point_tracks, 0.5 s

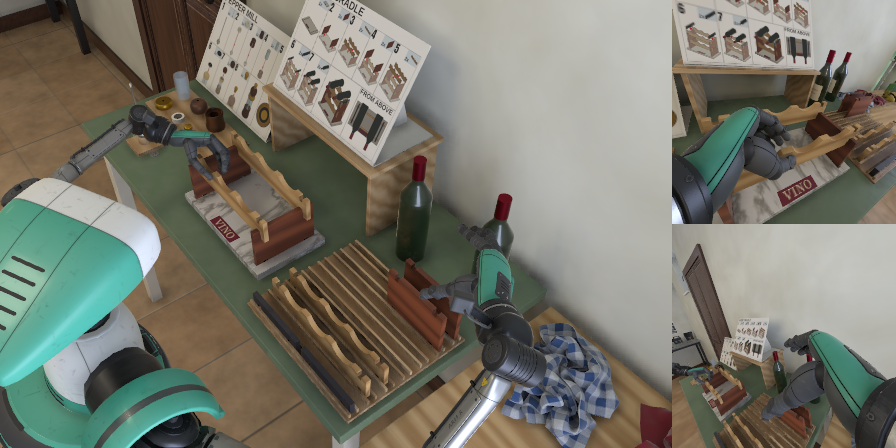R 168 58 1029, -52 -11 85, 54 -81 23, 96, tips 15 -12 123, 21 106 124, 4 106 125, -13 107 122, -28 104 102. L -292 -128 1648, 47 88 5, -86 46 -22, 23, tips 15 -27 124, 21 -66 125, 4 -66 125, -13 -64 121, -28 -65 110. Base. Camera 2087, 0 -70 -71
0: (503.2, 274.4, 0.927)
1: (426.1, 292.7, 1.016)
2: (464.4, 230.1, 1.042)
3: (0.015, -0.012, 0.123)
4: (0.021, 0.106, 0.124)
5: (0.004, 0.106, 0.125)
6: (-0.013, 0.107, 0.122)
7: (-0.028, 0.104, 0.102)
10: (191.8, 126.5, 1.642)
11: (207.2, 174.3, 1.643)
12: (223.2, 166.3, 1.653)
13: (0.015, -0.027, 0.124)
14: (0.021, -0.066, 0.125)
15: (0.004, -0.066, 0.125)
16: (-0.013, -0.064, 0.121)
17: (-0.028, -0.065, 0.110)
base: (0.000, 0.000, 0.000)

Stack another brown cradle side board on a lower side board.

0: (503.4, 274.4, 0.927)
1: (426.3, 292.7, 1.015)
2: (464.6, 230.1, 1.042)
10: (208.7, 112.0, 1.583)
11: (224.7, 161.6, 1.582)
12: (241.7, 153.0, 1.592)
14: (0.021, -0.067, 0.125)
15: (0.004, -0.067, 0.125)
16: (-0.013, -0.067, 0.121)
17: (-0.028, -0.069, 0.110)
